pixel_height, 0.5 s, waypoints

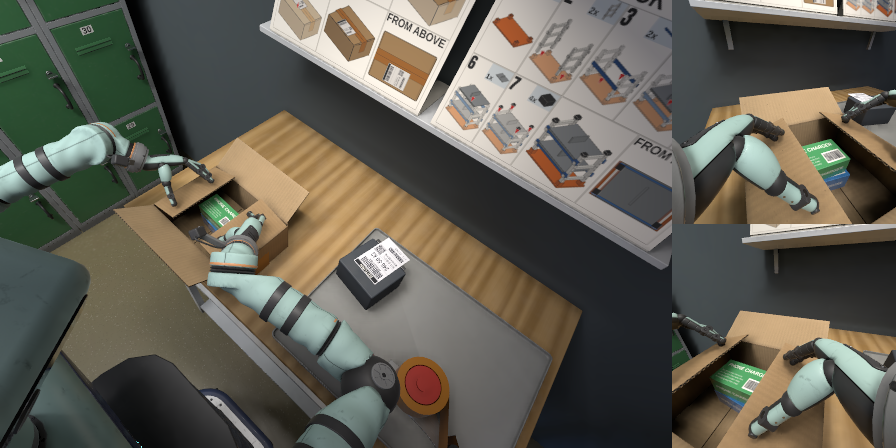R -149 657 431, -53 71 46, 65 0 76, 81, tips 13 -10 103, 18 87 105, 3 91 105. L -262 656 527, 54 71 -46, -65 0 -76, 81, tips 12 10 103, 19 -89 104, 3 -91 105. Base. Camera 793, 9 82 57, 99 -11 0

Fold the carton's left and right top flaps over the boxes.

R232230112500498501500t500500500i500502500m500499501 L197199113500499500500t500500500i499499499m500501501 B500500499
